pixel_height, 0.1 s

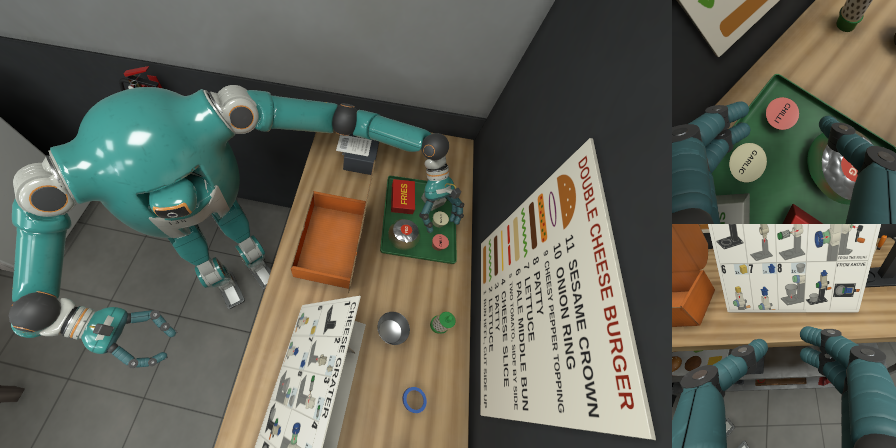R -357 758 97, 83 53 -17, -21 0 -98, 31, tips 0 -25 146, 12 24 147, -12 24 147. L 343 855 456, 24 77 -58, -92 0 -39, 68, tips 0 44 145, 12 -42 146, -12 -42 146. Base. Camera 959, 2 89 46, 100 -3 0

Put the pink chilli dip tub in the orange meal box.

R163343201500500500501t500500500i500500500m500500500 L440229073500497500501t500500500i500500499m500500499 B500500500
